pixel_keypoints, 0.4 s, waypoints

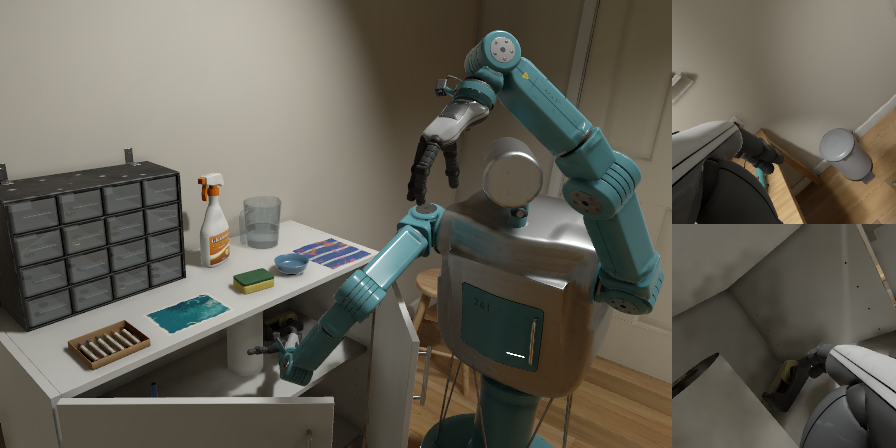R -197 335 1453, -81 3 59, 57 -19 80, 96, tips 15 -36 107, 21 130 107, 4 130 108. L 157 -57 797, -5 94 34, 66 -22 72, 96, tips 15 12 123, 21 -106 124, 4 -106 125. Camera 975, 5 -94 -34

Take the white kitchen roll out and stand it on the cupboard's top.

R467677514422678520450655515t500500500i500500500m500500500 L607329500
